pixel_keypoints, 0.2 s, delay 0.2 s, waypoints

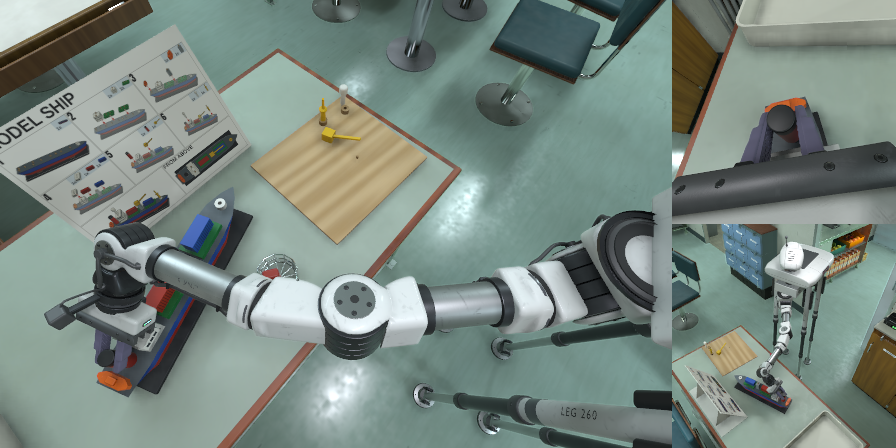R -391 236 581, -31 90 30, -92 -36 13, 27. Base. Camera 1625, 3 -42 -91

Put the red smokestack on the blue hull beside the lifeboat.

R287617511286708512270695509 B499500500
